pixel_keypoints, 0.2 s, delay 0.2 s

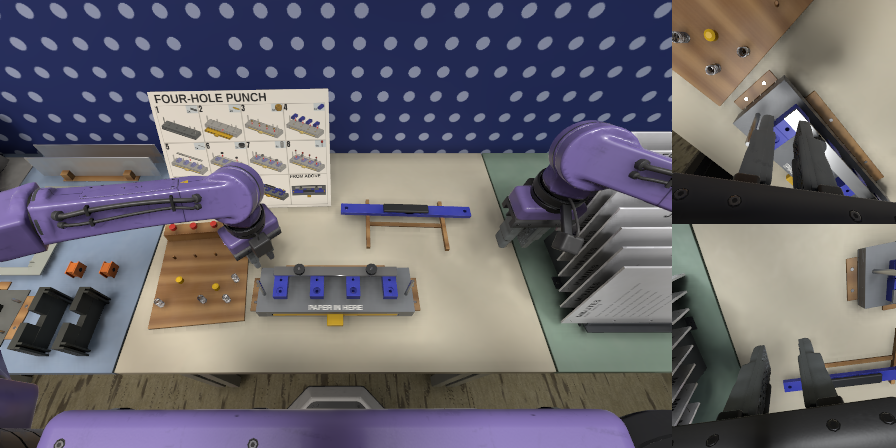R 323 26 576, 0 54 84, -100 0 0, 29. L -153 66 648, 0 54 84, 78 -53 34, 21. Base. Head 0 57. Camera 716, 0 -54 -84

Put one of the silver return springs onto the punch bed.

R712459500690520500661520500 L395505525412538527410565514 B500500500
